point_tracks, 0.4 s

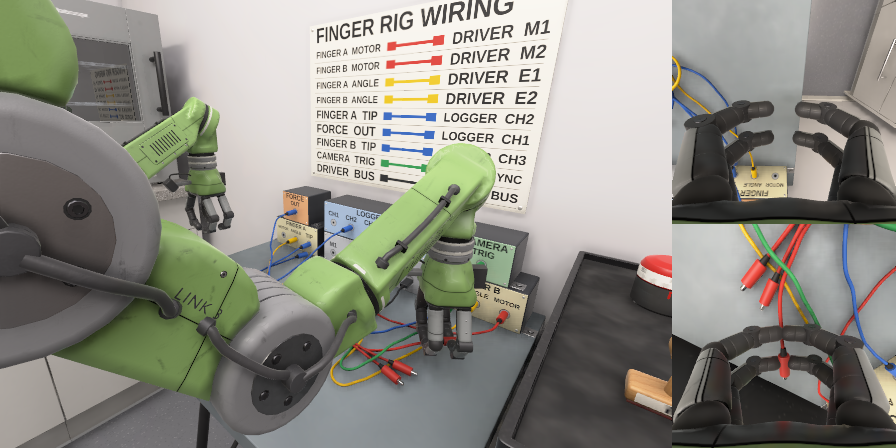R 152 184 505, -1 95 32, 4 -32 95, 0, tips 18 -7 130, 18 5 130, -18 11 129, -18 -11 129. L -300 16 803, -1 95 32, -75 -22 62, 20, tips 18 18 131, 18 -18 130, -18 -19 131, -18 18 130. Base. Camera 370, 1 -95 -32
0: (445.2, 273.7, 0.467)
1: (437.6, 350.0, 0.496)
2: (434.4, 341.1, 0.515)
3: (0.018, -0.007, 0.130)
4: (0.018, 0.005, 0.130)
5: (-0.018, 0.011, 0.129)
6: (-0.018, -0.011, 0.129)
10: (203.8, 179.9, 0.764)
11: (205.2, 227.6, 0.815)
12: (213.9, 231.5, 0.790)
13: (0.018, 0.018, 0.131)
14: (0.018, -0.018, 0.130)
15: (-0.018, -0.019, 0.131)
16: (-0.018, 0.018, 0.130)
base: (0.000, 0.000, 0.000)

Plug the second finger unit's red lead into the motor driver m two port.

0: (396.7, 230.4, 0.517)
1: (393.8, 301.9, 0.546)
2: (389.4, 295.6, 0.564)
3: (0.018, 0.009, 0.117)
4: (0.018, -0.020, 0.110)
5: (-0.018, -0.014, 0.112)
6: (-0.018, 0.014, 0.112)
10: (204.3, 160.4, 0.755)
11: (205.5, 210.0, 0.805)
12: (214.5, 213.3, 0.781)
13: (0.018, 0.019, 0.131)
